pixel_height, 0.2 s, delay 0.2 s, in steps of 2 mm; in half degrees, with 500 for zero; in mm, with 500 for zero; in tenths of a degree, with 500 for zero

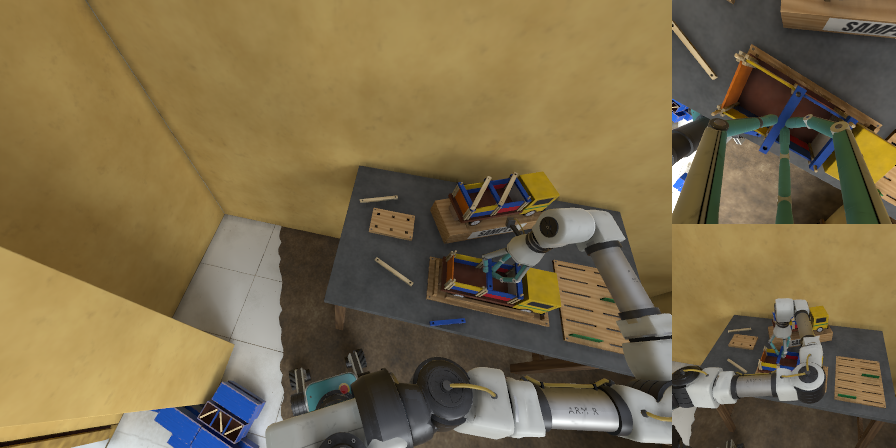R 480 849 314, -8 100 1, 97 8 -23, 9, tips 0 -17 199, 7 5 198, -6 5 198. Base. Camera 1810, -1 87 50, 100 1 0

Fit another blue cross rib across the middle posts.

R489271475500500500491t500514495i500491499m500491499 B500500500
